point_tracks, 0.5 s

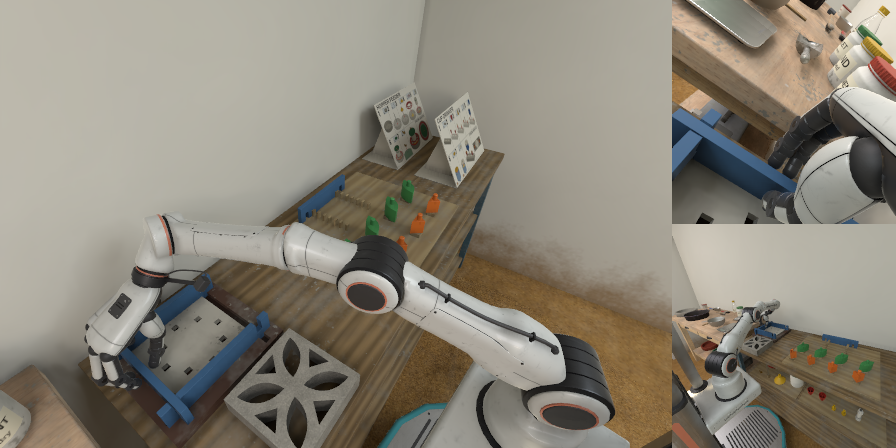R -401 301 673, -5 84 55, -56 43 -71, 25, tips 21 43 177, 34 89 178, 9 89 178, -15 59 84, -31 57 76. Base. Camera 736, 1 -78 -63
0: (123.7, 330.4, 0.607)
1: (151.6, 360.4, 0.689)
2: (130.5, 376.5, 0.657)
3: (0.021, 0.043, 0.177)
4: (0.034, 0.089, 0.178)
5: (0.009, 0.089, 0.178)
6: (-0.015, 0.059, 0.084)
7: (-0.031, 0.057, 0.076)
base: (0.000, 0.000, 0.000)

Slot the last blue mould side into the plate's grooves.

0: (119.8, 310.5, 0.587)
1: (149.2, 343.9, 0.668)
2: (127.0, 359.6, 0.637)
4: (0.034, 0.090, 0.178)
6: (-0.014, 0.057, 0.092)
7: (-0.030, 0.056, 0.082)
